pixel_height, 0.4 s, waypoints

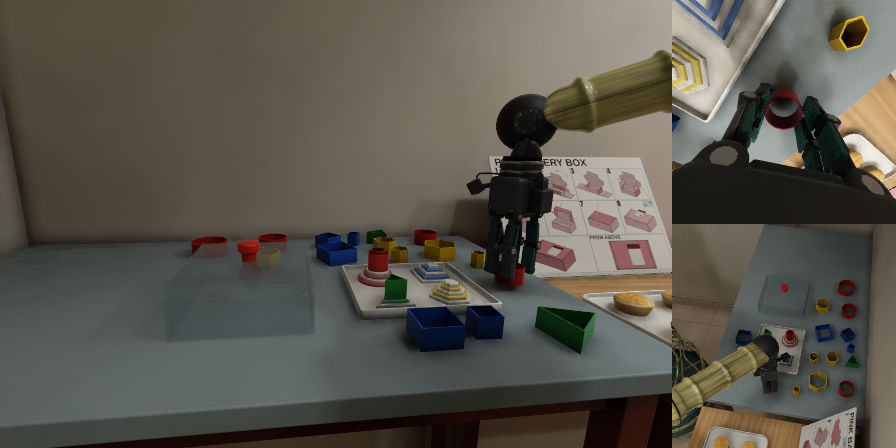R 301 191 578, 0 100 0, 87 0 50, 43. Camera 233, 0 21 98, 100 -1 0

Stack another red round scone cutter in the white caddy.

R430229097500500500496
